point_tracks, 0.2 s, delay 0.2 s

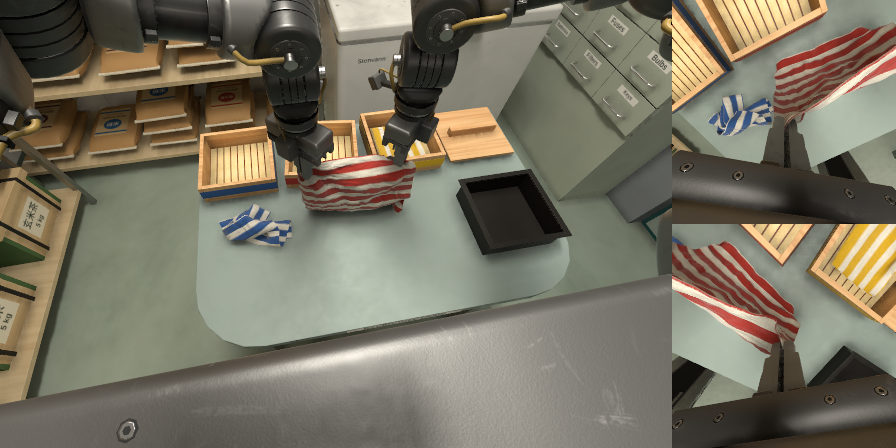R 130 -133 627, 0 49 87, 56 -72 41, 3. L -62 -104 609, 0 48 87, 81 51 -28, 3. Camera 682, 0 -49 -87
0: (412.0, 109.1, 0.522)
1: (396.7, 160.7, 0.622)
2: (402.0, 153.6, 0.632)
10: (297.2, 123.4, 0.504)
11: (308.3, 172.8, 0.606)
12: (299.2, 167.5, 0.612)

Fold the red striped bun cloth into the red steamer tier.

0: (414.8, 126.7, 0.524)
1: (399.3, 175.0, 0.625)
2: (404.0, 168.6, 0.633)
10: (299.7, 141.9, 0.506)
11: (310.7, 188.2, 0.608)
12: (301.0, 182.4, 0.615)
